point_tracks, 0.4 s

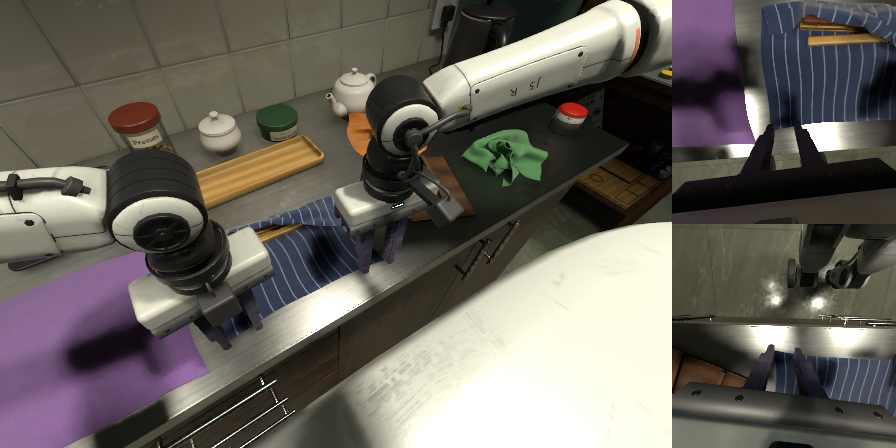R 66 58 502, 0 64 77, -91 32 -27, 36. L -136 149 427, -1 64 77, 82 -44 37, 36. Base. Head -32 50. Camera 1346, 0 -64 -77
0: (383.5, 208.9, 0.410)
1: (389.4, 252.2, 0.509)
2: (360.0, 264.2, 0.494)
10: (212.8, 287.8, 0.335)
11: (256.7, 317.3, 0.438)
12: (219.7, 339.8, 0.417)
base: (0.000, 0.000, 0.000)
head: (-0.560, 0.874)

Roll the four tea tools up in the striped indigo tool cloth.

0: (382.2, 209.1, 0.408)
1: (388.5, 252.5, 0.507)
2: (358.9, 264.6, 0.492)
10: (212.7, 287.9, 0.336)
11: (256.6, 317.5, 0.438)
12: (219.5, 340.0, 0.417)
head: (-0.558, 0.873)
